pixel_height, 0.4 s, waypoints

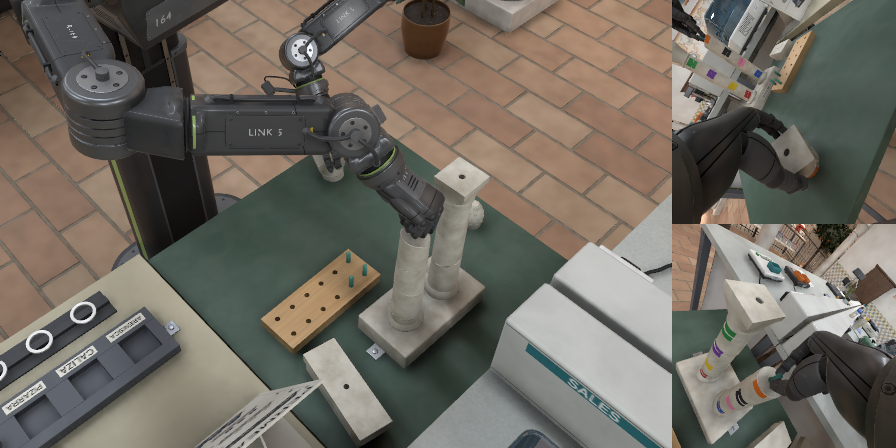R 112 795 643, 2 100 0, 93 -2 -38, 1, tips 14 29 105, 14 47 106, 5 38 53, -8 36 47, -18 35 43. L -20 1012 1008, 19 98 -4, -32 10 94, 61, tips 13 -4 105, 20 -77 106, 5 -76 105, -8 -34 55, -18 -33 50. Base. Camera 1067, 0 77 63, 100 0 0

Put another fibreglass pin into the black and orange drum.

R416228272500500500508t500495500i500506500m500500502r500500502l500498502 L326153054500500500489t500496500i500506500m500506500r500500500l500500499 B500500500
